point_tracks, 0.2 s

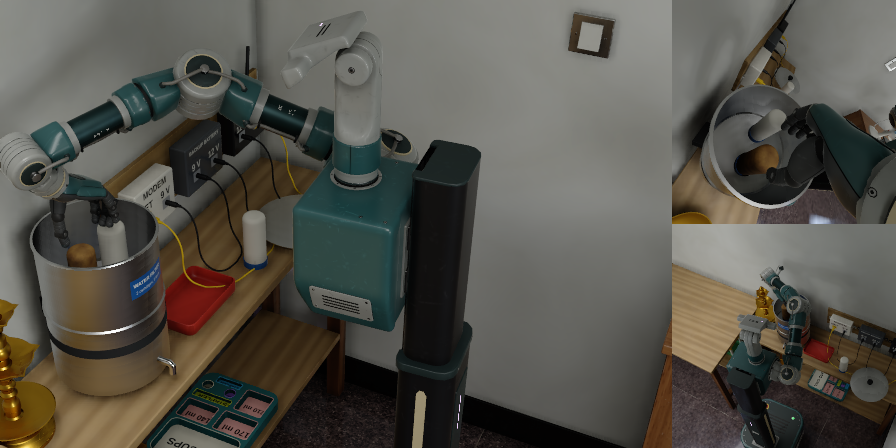R -445 8 1751, 1 83 56, 53 -48 70, 64, tips 15 7 124, 21 86 125, 4 86 125, -12 87 122, -28 88 109. Base. Camera 1331, 1 -83 -56
0: (70.1, 168.9, 1.683)
1: (63.3, 239.5, 1.722)
2: (97.5, 216.2, 1.780)
3: (0.015, 0.007, 0.124)
4: (0.021, 0.086, 0.125)
5: (0.004, 0.086, 0.125)
6: (-0.012, 0.087, 0.122)
7: (-0.028, 0.088, 0.109)
base: (0.000, 0.000, 0.000)

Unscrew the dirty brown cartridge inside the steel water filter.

0: (66.8, 186.7, 1.691)
1: (59.4, 256.5, 1.729)
2: (94.2, 233.0, 1.788)
5: (0.004, 0.087, 0.125)
6: (-0.012, 0.086, 0.122)
7: (-0.028, 0.089, 0.110)
